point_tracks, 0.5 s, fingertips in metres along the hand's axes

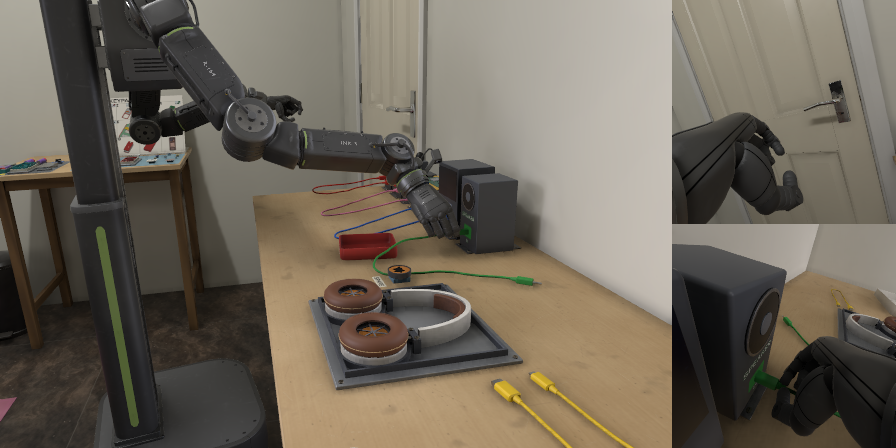R 229 25 983, 48 81 33, 19 28 -94, 0, tips 12 31 90, 16 45 91, 5 36 60, -8 34 53, -18 34 48. L -122 -339 1613, 70 69 21, -54 69 -48, 12, tips 14 -22 91, 14 -56 92, 6 -36 62, -8 -34 55, -18 -32 50. Base. Camera 343, -4 -96 -29
0: (426.8, 184.1, 0.943)
1: (450.3, 234.1, 0.992)
2: (454.4, 237.2, 0.973)
3 thumb: (0.012, 0.031, 0.090)
4 index: (0.016, 0.045, 0.091)
5 middle: (0.005, 0.036, 0.060)
6 ring: (-0.008, 0.034, 0.053)
7 little: (-0.018, 0.034, 0.048)
10: (270.0, 89.6, 1.588)
11: (294.1, 120.3, 1.605)
12: (299.8, 114.5, 1.621)
13 thumb: (0.014, -0.022, 0.091)
14 index: (0.014, -0.056, 0.092)
15 middle: (0.006, -0.036, 0.062)
16 ring: (-0.008, -0.034, 0.055)
17 little: (-0.018, -0.032, 0.050)
base: (0.000, 0.000, 0.000)

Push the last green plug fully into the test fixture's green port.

0: (424.9, 184.2, 0.941)
1: (447.2, 233.5, 0.996)
2: (453.5, 238.2, 0.967)
3 thumb: (0.014, 0.023, 0.091)
4 index: (0.014, 0.056, 0.092)
5 middle: (0.005, 0.036, 0.062)
6 ring: (-0.008, 0.034, 0.056)
7 little: (-0.018, 0.033, 0.050)
10: (270.8, 89.8, 1.589)
11: (294.8, 120.6, 1.606)
12: (300.5, 114.8, 1.621)
13 thumb: (0.014, -0.023, 0.091)
14 index: (0.015, -0.057, 0.092)
15 middle: (0.006, -0.037, 0.062)
17 little: (-0.018, -0.033, 0.050)
